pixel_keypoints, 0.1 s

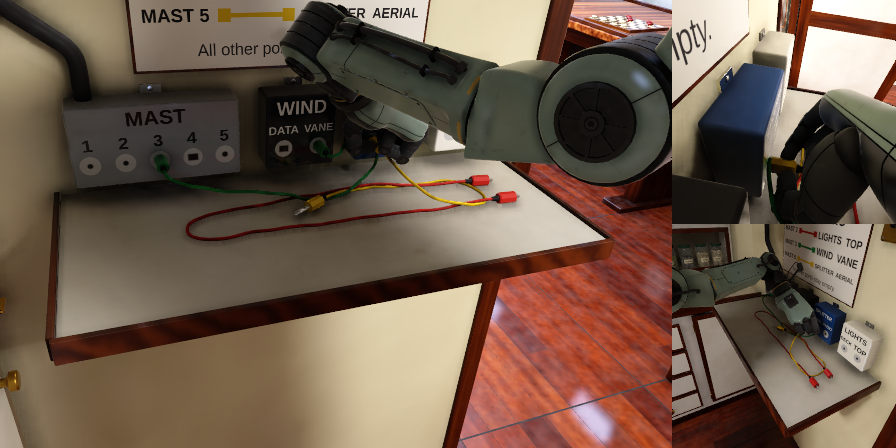R 63 -110 888, -15 51 85, 98 -5 21, 1, tips 18 41 128, 24 68 131, 8 54 76, -14 52 67. Camera 415, 6 -85 -52

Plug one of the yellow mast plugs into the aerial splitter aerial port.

R555306511532388510542387509t507522489i505479487m500500500r500500499
